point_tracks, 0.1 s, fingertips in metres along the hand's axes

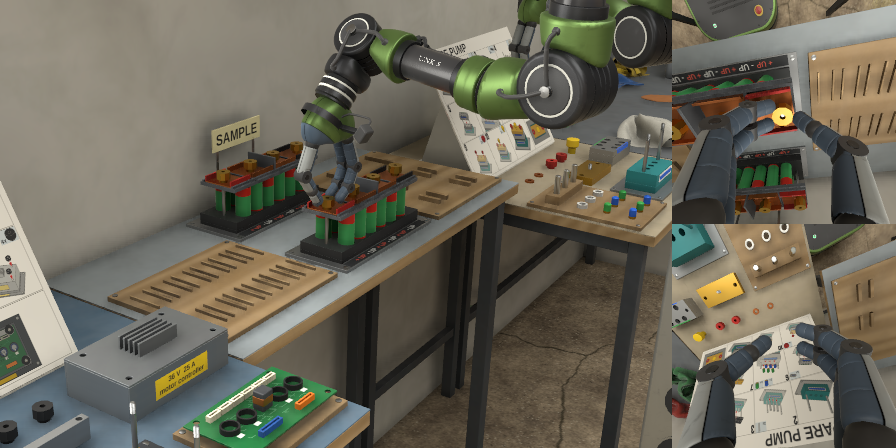R 395 -317 1936, -2 93 36, -76 22 -62, 26, tips 0 -22 145, 12 21 146, -12 21 147. L -15 -46 1494, -2 93 37, -75 23 -62, 19, tips 0 18 144, 12 -18 146, -12 -18 146. Base. Camera 1463, 2 -93 -37
0: (537.3, 4.5, 1.893)
1: (538.9, 63.8, 1.951)
2: (524.3, 66.5, 1.922)
3 thumb: (0.000, -0.022, 0.145)
4 index: (0.012, 0.021, 0.146)
5 middle: (-0.012, 0.021, 0.147)
10: (327.0, 118.3, 1.449)
11: (316.0, 195.9, 1.482)
12: (334.9, 190.6, 1.506)
13 thumb: (0.000, 0.018, 0.144)
14 index: (0.012, -0.018, 0.146)
15 middle: (-0.012, -0.018, 0.146)
base: (0.000, 0.000, 0.000)

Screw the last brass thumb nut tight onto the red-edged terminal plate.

0: (537.4, 4.5, 1.893)
1: (538.9, 63.8, 1.950)
2: (524.4, 66.5, 1.922)
3 thumb: (0.000, -0.022, 0.146)
5 middle: (-0.012, 0.021, 0.146)
10: (327.2, 119.7, 1.450)
11: (317.1, 197.0, 1.484)
12: (334.7, 192.0, 1.506)
13 thumb: (0.000, 0.020, 0.145)
14 index: (0.012, -0.015, 0.147)
15 middle: (-0.012, -0.015, 0.147)
